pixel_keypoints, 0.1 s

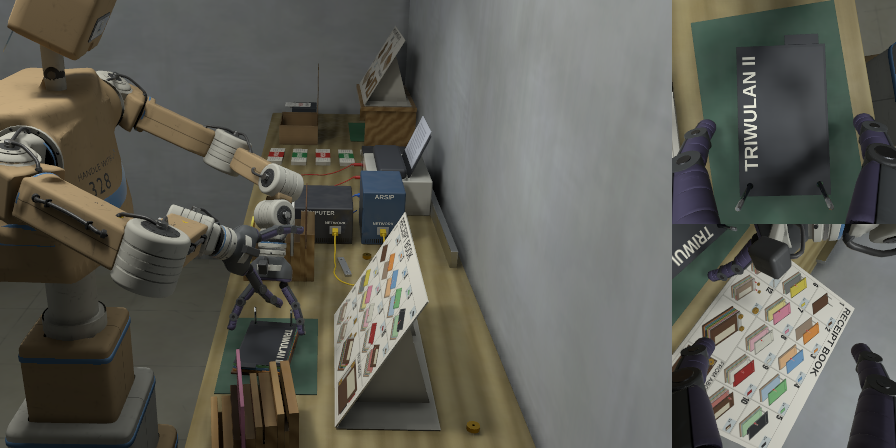R -95 80 1467, 69 29 66, 27 -95 14, 126, tips 0 -74 146, 0 74 147. L -146 215 1589, -6 100 -6, -99 -6 8, 126, tips 0 74 146, 0 -74 147. Base. Camera 859, 2 -93 -37

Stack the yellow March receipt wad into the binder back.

R403536500t500499500i500500500 L434549501396630501464637501t500500500i500500500 B500500500
